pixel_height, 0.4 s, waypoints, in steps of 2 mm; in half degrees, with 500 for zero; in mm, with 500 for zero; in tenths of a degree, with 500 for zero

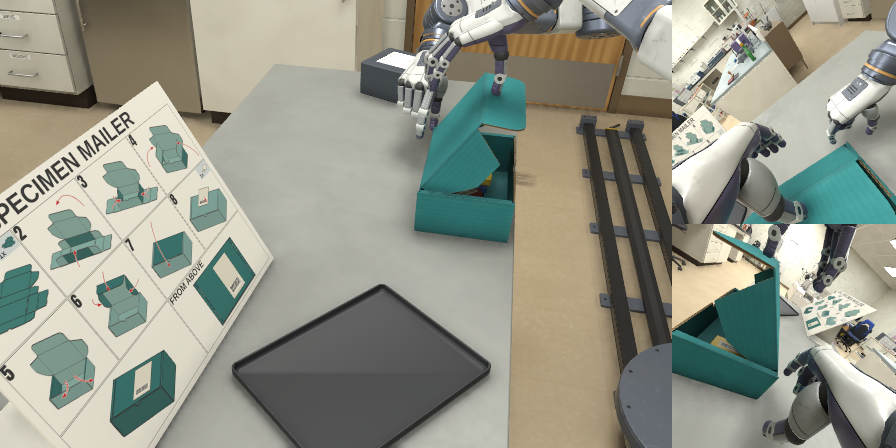R 170 531 1079, -4 97 -26, -42 -25 -87, 45, tips 15 5 124, 15 88 125, 7 43 74, -10 40 66, -21 39 59. L 203 390 950, -5 100 1, 97 5 -23, 80, tips 15 1 124, 21 -94 126, 4 -94 125, -13 -94 122, -28 -95 107. Base. Camera 1374, 0 57 82, 100 0 0

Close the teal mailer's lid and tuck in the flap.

R426129421500500500499t500500500i500500500m500500500l500500500 L484102477499500497501t500501500i500500500m500500500r500500500l500500500 B500500500
